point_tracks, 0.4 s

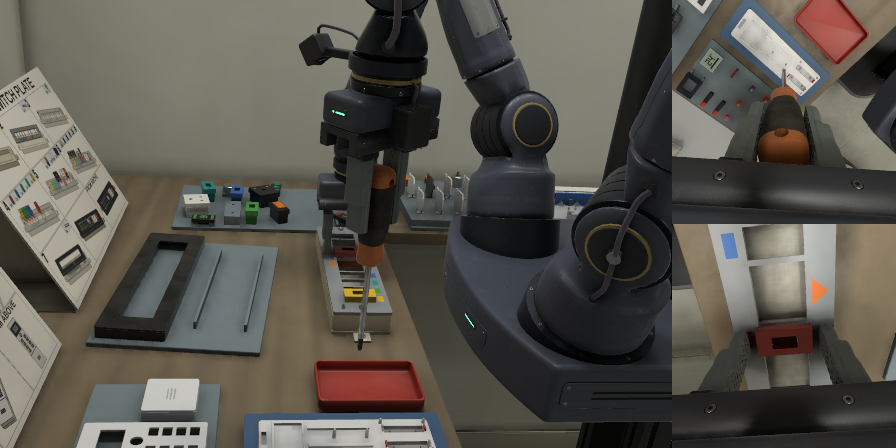R 21 38 1155, -7 92 39, -99 -3 -11, 59. L 36 -9 675, -7 92 39, 73 -22 65, 33. Base. Camera 529, 7 -92 -38
0: (353.1, 177.4, 1.109)
1: (371.2, 246.5, 1.160)
2: (323.5, 245.5, 1.151)
10: (384.2, 89.8, 0.628)
11: (390.7, 207.5, 0.692)
12: (352.8, 219.2, 0.657)
base: (0.000, 0.000, 0.000)

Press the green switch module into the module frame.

0: (350.5, 162.4, 1.104)
1: (368.1, 232.3, 1.155)
2: (322.0, 231.6, 1.145)
10: (384.0, 89.7, 0.628)
11: (379.2, 211.0, 0.681)
12: (364.8, 215.4, 0.668)
